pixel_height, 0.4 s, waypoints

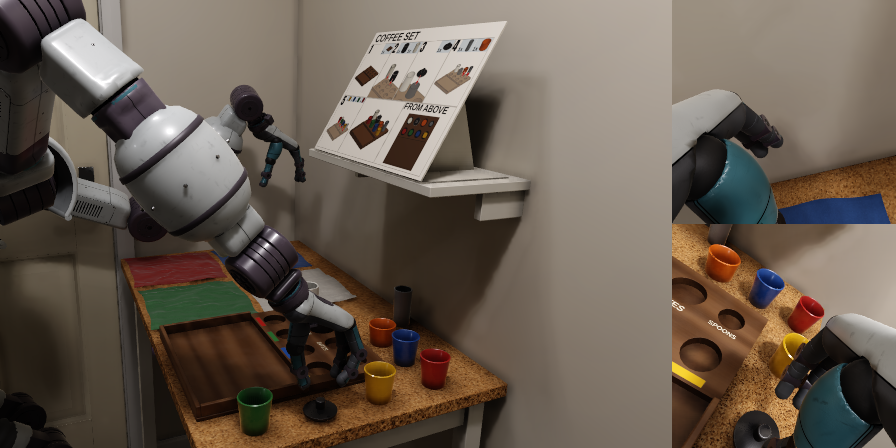R -7 492 859, 0 100 -1, 89 1 45, 42, tips 22 27 153, 30 89 154, 6 89 155. L -148 307 1659, 0 100 0, -71 0 -71, 119, tips 21 13 152, 30 -130 154, 6 -130 154. Base. Camera 570, 1 26 97, 100 -4 0

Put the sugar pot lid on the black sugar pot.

R318396033500500500499t500501500i500501500m500500500 L282178264
